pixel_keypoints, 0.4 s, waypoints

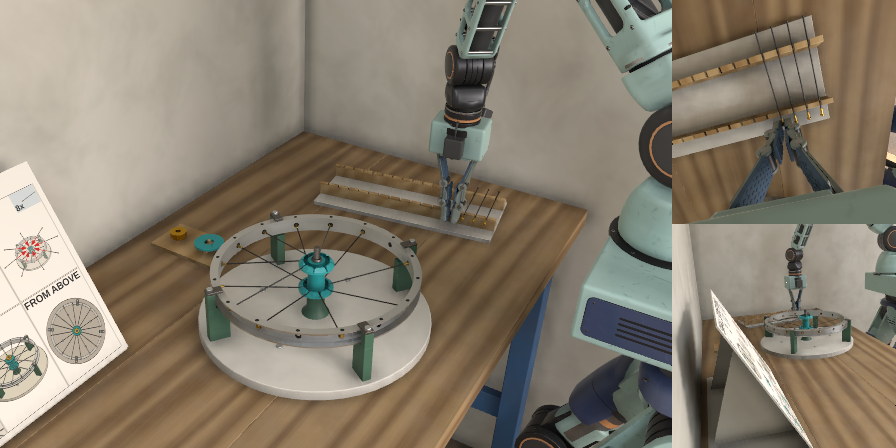R 212 -25 1432, -3 86 52, 92 22 -31, 5. Base. Camera 752, 3 -86 -51

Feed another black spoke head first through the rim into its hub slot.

R620388498608475498618478499 B500500500
